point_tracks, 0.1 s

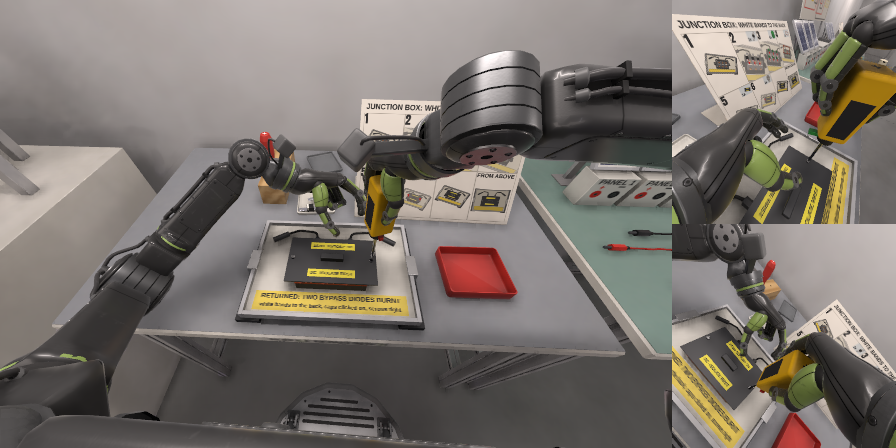R 74 -29 397, 0 66 75, -29 -72 64, 36, tips 16 21 124, 22 71 125, 4 72 125, -12 67 121, -28 67 109. L 27 -9 495, 50 84 20, -71 53 -47, 66, tips 15 -6 124, 24 -87 125, 6 -88 125, -10 -40 66, -21 -39 60. Base. Head 4 48. Camera 480, 0 -66 -75
0: (392.5, 138.7, 0.307)
1: (386.4, 217.4, 0.379)
2: (372.8, 194.8, 0.415)
3: (0.016, 0.021, 0.124)
4: (0.022, 0.071, 0.125)
5: (0.004, 0.072, 0.125)
6: (-0.012, 0.067, 0.121)
7: (-0.028, 0.067, 0.109)
10: (318.1, 167.1, 0.470)
11: (333.3, 229.8, 0.475)
12: (361.6, 208.1, 0.515)
13: (0.015, -0.006, 0.124)
14: (0.024, -0.087, 0.125)
15: (0.006, -0.088, 0.125)
16: (-0.010, -0.040, 0.066)
17: (-0.021, -0.039, 0.060)
base: (0.000, 0.000, 0.000)
head: (0.065, 0.844)

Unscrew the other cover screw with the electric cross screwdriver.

0: (391.2, 144.9, 0.313)
1: (383.6, 218.0, 0.390)
2: (373.9, 201.5, 0.416)
3: (0.018, 0.054, 0.113)
4: (0.021, 0.052, 0.120)
5: (0.004, 0.062, 0.122)
6: (-0.012, 0.063, 0.120)
10: (318.1, 167.1, 0.470)
11: (333.3, 229.9, 0.474)
12: (361.6, 208.1, 0.514)
15: (0.006, -0.087, 0.125)
head: (0.068, 0.843)
